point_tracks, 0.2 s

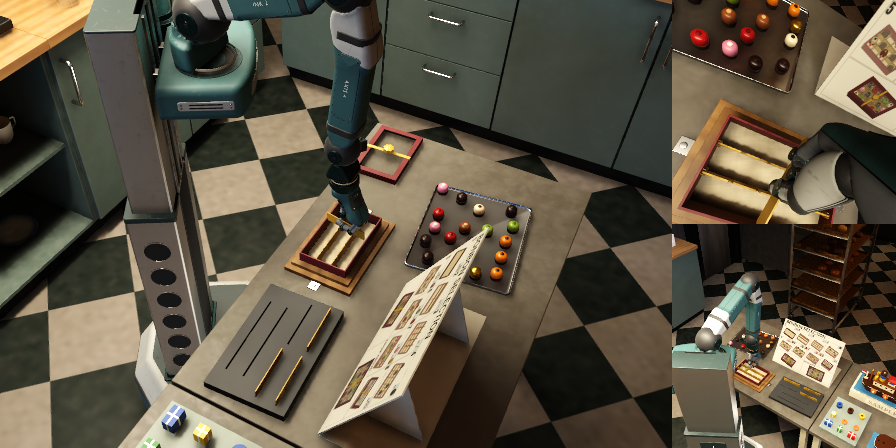R 13 -11 1614, -37 29 88, 57 82 -3, 0, tips 18 50 122, 20 40 69, 5 49 119. Base. Camera 1231, 2 -70 -71
0: (361.5, 201.9, 1.508)
1: (338.2, 214.6, 1.614)
2: (343.1, 221.7, 1.614)
3: (0.018, 0.050, 0.122)
4: (0.020, 0.040, 0.069)
5: (0.005, 0.049, 0.119)
base: (0.000, 0.000, 0.000)

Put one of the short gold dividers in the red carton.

0: (368.7, 190.3, 1.533)
1: (342.1, 206.6, 1.633)
2: (347.8, 213.0, 1.634)
3: (0.017, 0.057, 0.119)
4: (0.020, 0.037, 0.069)
5: (0.005, 0.046, 0.117)
